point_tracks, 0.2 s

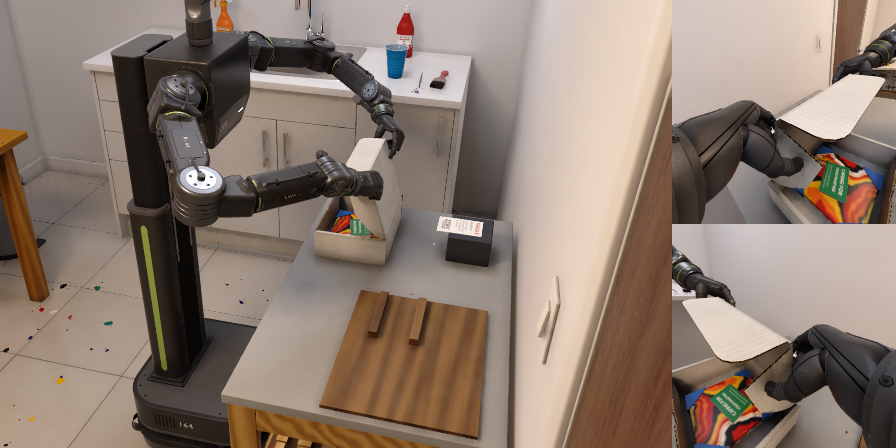R 76 -80 1585, 2 35 94, 95 -30 9, 24, tips 15 15 104, 13 66 105, 5 37 62, -8 34 55, -18 33 50. L 128 -189 1766, -28 96 -9, -73 -15 67, 24, tips 15 -15 104, 13 -66 105, 5 -37 62, -8 -34 55, -18 -33 50. Base. Camera 1763, 2 -86 -51
0: (367.2, 169.0, 1.472)
1: (357.5, 192.9, 1.583)
2: (374.6, 187.5, 1.587)
3: (0.015, 0.015, 0.104)
4: (0.013, 0.066, 0.105)
5: (0.005, 0.037, 0.062)
6: (-0.008, 0.034, 0.055)
7: (-0.018, 0.033, 0.050)
10: (394.1, 111.7, 1.777)
11: (376.0, 152.7, 1.781)
12: (388.6, 153.9, 1.752)
13: (0.015, -0.015, 0.104)
14: (0.013, -0.066, 0.105)
15: (0.005, -0.037, 0.062)
16: (-0.008, -0.034, 0.055)
17: (-0.018, -0.033, 0.050)
base: (0.000, 0.000, 0.000)

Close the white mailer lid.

0: (351.4, 178.7, 1.486)
1: (346.0, 199.0, 1.600)
2: (362.9, 191.6, 1.601)
3: (0.015, 0.013, 0.104)
5: (0.005, 0.037, 0.063)
6: (-0.009, 0.034, 0.056)
7: (-0.018, 0.032, 0.050)
10: (382.2, 118.4, 1.805)
11: (365.9, 159.0, 1.798)
12: (378.2, 158.4, 1.766)
13: (0.015, -0.013, 0.104)
14: (0.013, -0.067, 0.105)
16: (-0.009, -0.034, 0.055)
17: (-0.017, -0.032, 0.050)
